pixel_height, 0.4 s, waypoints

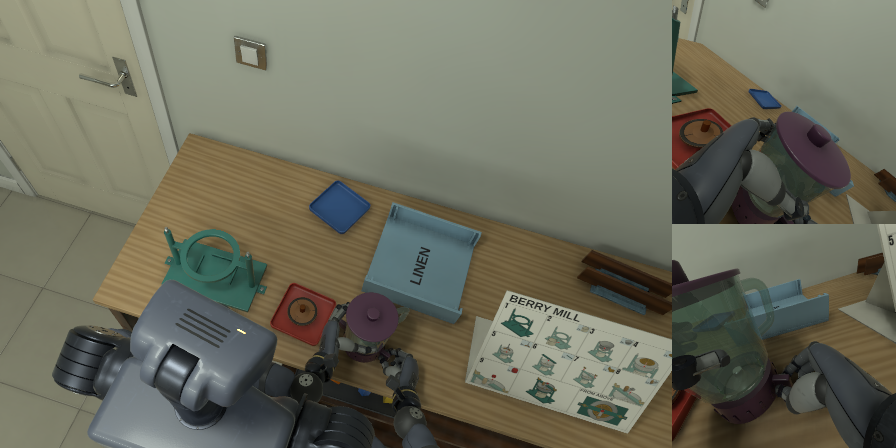R 231 1382 435, -53 65 55, 72 0 69, 0, tips 15 42 122, 15 61 125, 7 45 63, -10 43 56, -22 42 51. L 167 1275 474, 88 34 34, 36 0 -93, 96, tips 16 11 122, 21 -109 122, 4 -108 123, -12 -109 121, -28 -107 101. Base. Camera 1399, 7 85 51, 100 -8 0

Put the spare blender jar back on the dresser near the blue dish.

R383356016500500500501t510540473i517442450m500500500r500500500l501500500 L362325122500512501493t501444497i500534505m500516502r500503501l500502501 B500500500
